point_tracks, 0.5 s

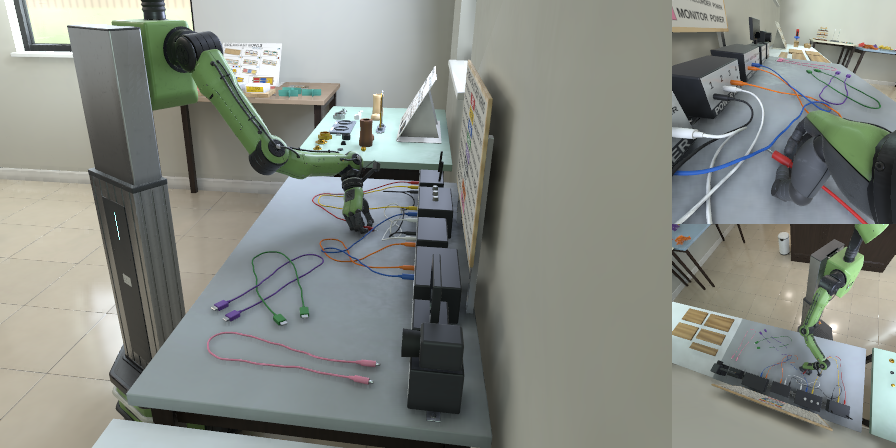R 98 22 1587, 42 88 22, -37 39 -84, 10, tips 17 29 106, 18 65 107, 7 44 74, -10 40 66. Base. Camera 663, 0 -91 -41
0: (351.0, 194.9, 1.561)
1: (369.3, 228.4, 1.600)
2: (366.0, 232.5, 1.574)
3: (0.017, 0.029, 0.106)
4: (0.018, 0.065, 0.107)
5: (0.007, 0.044, 0.074)
6: (-0.010, 0.040, 0.066)
base: (0.000, 0.000, 0.000)

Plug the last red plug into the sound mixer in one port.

0: (351.1, 195.2, 1.561)
1: (368.9, 229.3, 1.596)
2: (366.6, 232.2, 1.578)
3: (0.017, 0.034, 0.106)
4: (0.018, 0.058, 0.107)
